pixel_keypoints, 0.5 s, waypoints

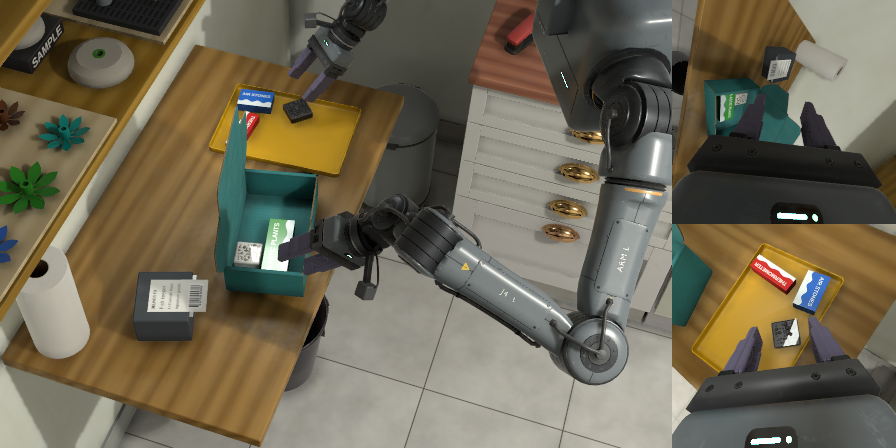R -69 -295 2169, -62 67 41, -42 -72 55, 66. L -61 56 1659, -76 28 59, -65 -38 -66, 51. Base. Camera 1620, 1 -61 -79

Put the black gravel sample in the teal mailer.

R493259515468340515451301515 L518520500 B500500500
